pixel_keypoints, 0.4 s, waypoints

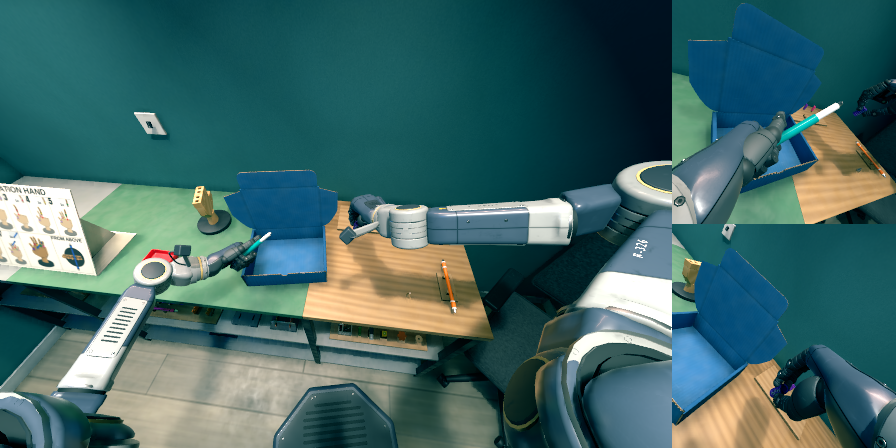R 58 0 619, -10 44 89, -32 -86 39, 6, tips 14 35 124, 24 55 126, 6 57 125, -10 43 56, -22 42 51. L -207 116 627, 86 42 29, -9 69 -72, 0, tips 54 -100 78, 23 -46 56, 5 -43 52, -12 -41 46, -29 -39 49. Base. Head -5 48. Camera 1483, 0 -67 -75

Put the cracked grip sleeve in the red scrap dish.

R529464498521503501518495496t502513497i498494498m499495497r500499501l500500500 L383536499425564499427556499t500500500i500499499m500498501r500499499l500499499 B522564633 E500500
